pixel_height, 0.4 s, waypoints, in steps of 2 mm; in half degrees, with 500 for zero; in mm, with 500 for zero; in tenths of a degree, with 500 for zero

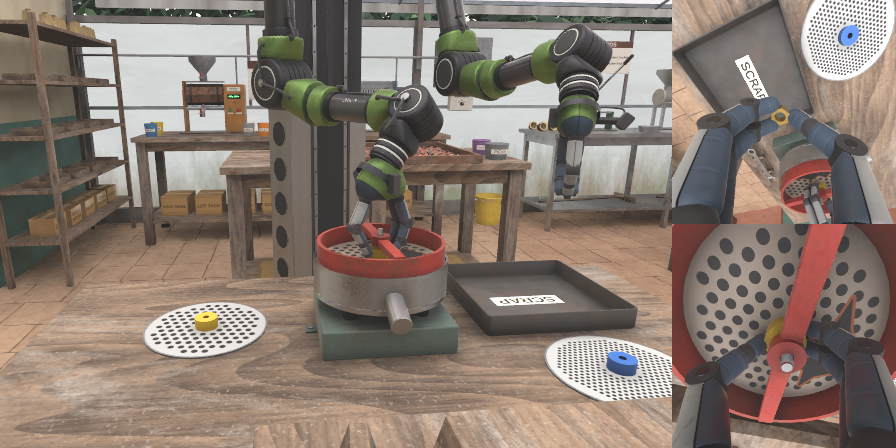R 74 258 815, 0 100 0, 86 0 51, 29, tips 0 -23 144, 12 23 146, -12 23 147. L 396 157 833, 0 100 1, -35 0 -94, 7, tips 0 12 145, 12 -13 146, -12 -12 146. Base. Camera 1189, 0 26 97, 100 0 0

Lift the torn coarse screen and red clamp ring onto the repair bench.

R378243468500500500485t500525489i500478492m500478492 L566187516500500500493t500494498i500506498m500505498 B500500500
